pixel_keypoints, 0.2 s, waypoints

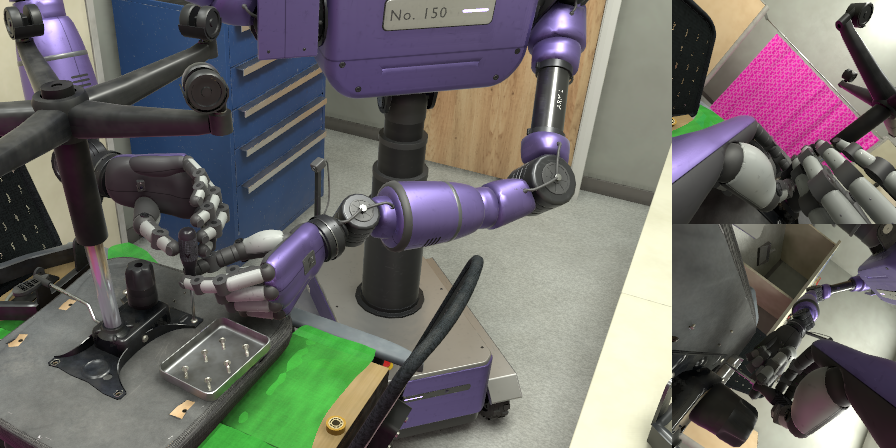R -263 35 1290, 34 53 -78, 94 -14 31, 25, tips 25 59 216, 37 111 220, 7 111 220, -22 104 212, -48 108 191. L -252 90 1315, -99 13 0, -7 -52 85, 3, tips 22 -64 216, 30 -108 218, 11 -79 110, -18 -75 98, -39 -73 89. Camera 1605, 2 -86 -52

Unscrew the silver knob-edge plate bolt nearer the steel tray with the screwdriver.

R338479501341534504358530500t511527491i499483495m500491496r500500500 L425565500360575498358583502t496478492i502522493m500500500r500500499l501500500
